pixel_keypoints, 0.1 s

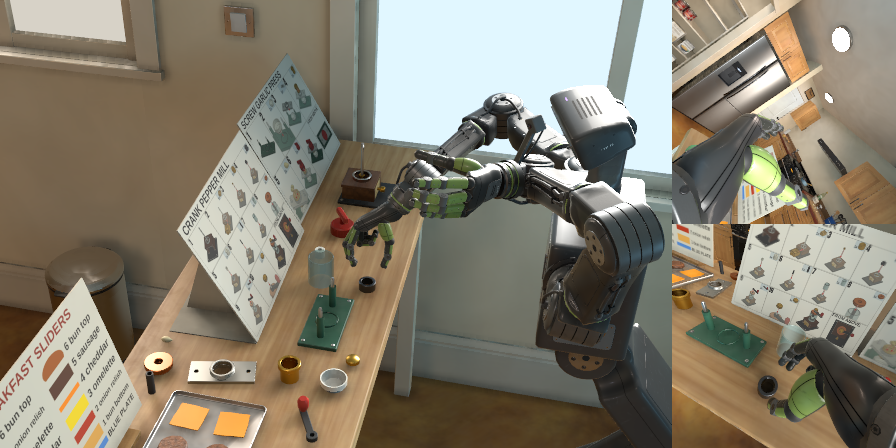R 73 83 2070, -6 98 21, -99 -8 11, 51, tips 15 14 124, 24 80 126, 6 80 125, -10 40 66, -21 39 59. L 134 -85 1473, -98 -22 1, 11 -48 87, 96, tips 15 12 123, 21 -106 124, 4 -106 125, -13 -107 122, -28 -104 102. Base. Camera 1291, 1 -83 -56

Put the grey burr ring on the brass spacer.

R535475500550557500515552500t500500500i500501500m500501500r500501500l500500500 L656443500 B500500500
